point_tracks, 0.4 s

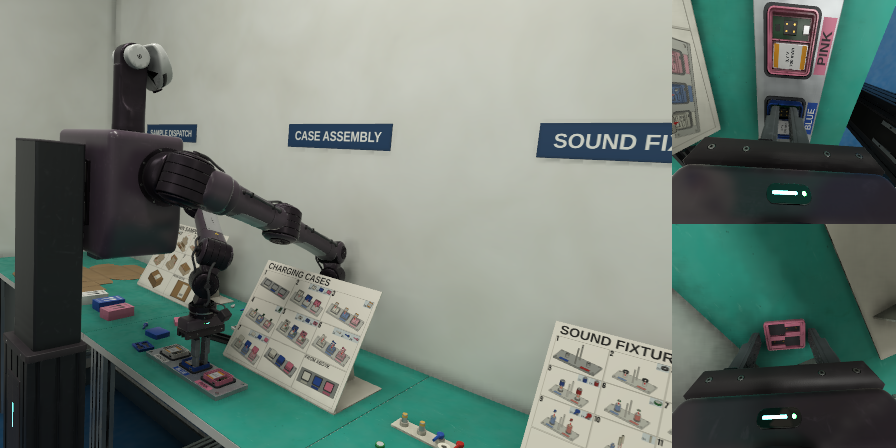R -30 369 1444, -9 99 11, -95 -5 -32, 68. L -353 353 1186, -8 99 11, -66 3 -75, 13. Base. Camera 550, 8 -99 -12
0: (328.9, 303.0, 1.430)
1: (338.8, 339.4, 1.458)
2: (312.2, 340.4, 1.430)
10: (201.1, 314.6, 1.172)
11: (193.0, 361.0, 1.173)
12: (204.4, 357.7, 1.198)
base: (0.000, 0.000, 0.000)

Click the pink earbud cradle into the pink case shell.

0: (328.8, 302.9, 1.431)
1: (335.9, 339.4, 1.455)
2: (315.0, 340.2, 1.433)
10: (201.0, 314.4, 1.173)
11: (191.6, 361.2, 1.171)
12: (205.6, 357.2, 1.202)
